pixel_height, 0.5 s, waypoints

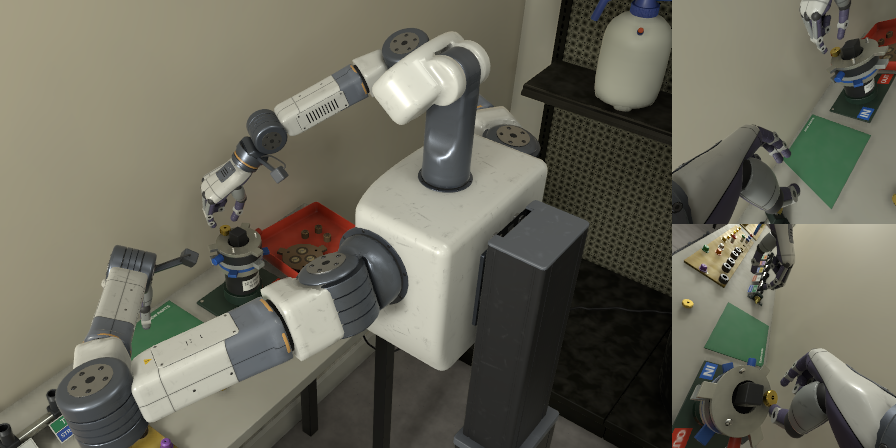R -248 1030 1371, -8 99 15, -88 0 -48, 18, tips 16 24 123, 14 70 127, 7 43 73, -10 41 66, -21 39 59. L -373 1046 1101, 0 100 0, 43 0 -90, 38, tips 15 -20 124, 24 -73 125, 6 -73 125, -10 -40 66, -22 -39 59. Base. Camera 1227, -1 61 80, 100 1 0

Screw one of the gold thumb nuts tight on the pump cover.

R224219193501481499501t499501501i499500500m500500501r500500500l500500500 L141312181500500500499t500500500i500499500m500499500r500500500l500500500 B500500500
